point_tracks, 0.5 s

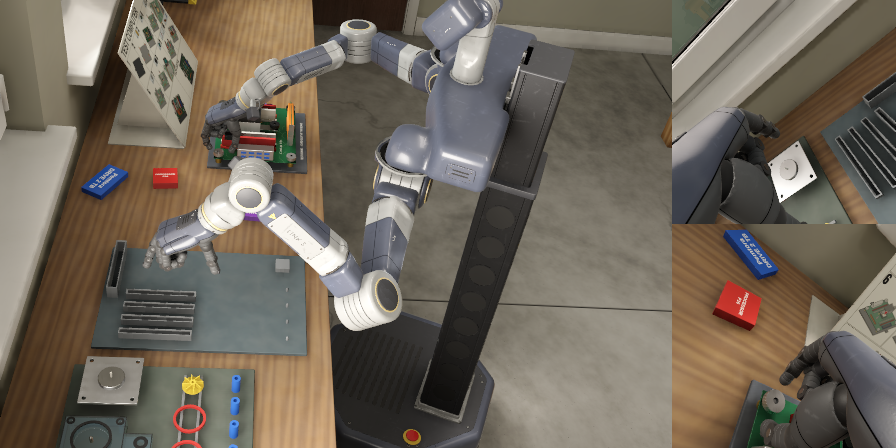R -284 -190 2041, -12 75 66, -99 -14 -2, 24, tips 15 20 125, 15 74 125, 6 44 74, -10 40 66, -21 39 60. L -271 73 1451, -12 75 65, 99 9 8, 72, tips 15 13 123, 15 -106 123, 6 -43 74, -10 -40 66, -21 -39 59. Base. Camera 1293, 11 -74 -66
0: (220.8, 104.6, 1.962)
1: (228.3, 146.8, 2.042)
2: (210.6, 144.3, 2.041)
3: (0.015, 0.020, 0.125)
4: (0.015, 0.074, 0.125)
5: (0.006, 0.044, 0.074)
6: (-0.010, 0.040, 0.066)
7: (-0.021, 0.039, 0.060)
10: (179.6, 212.9, 1.373)
11: (206.3, 266.9, 1.455)
12: (153.2, 262.5, 1.448)
13: (0.015, 0.013, 0.123)
14: (0.015, -0.106, 0.123)
15: (0.006, -0.043, 0.074)
16: (-0.010, -0.040, 0.066)
17: (-0.021, -0.039, 0.059)
base: (0.000, 0.000, 0.000)

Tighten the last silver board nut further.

0: (230.4, 89.8, 1.934)
1: (237.1, 131.0, 2.020)
2: (219.1, 131.6, 2.009)
3: (0.015, 0.019, 0.125)
4: (0.015, 0.073, 0.125)
7: (-0.021, 0.039, 0.059)
10: (179.7, 212.8, 1.373)
11: (206.4, 266.9, 1.455)
12: (153.2, 262.5, 1.447)
13: (0.015, 0.012, 0.123)
14: (0.015, -0.106, 0.124)
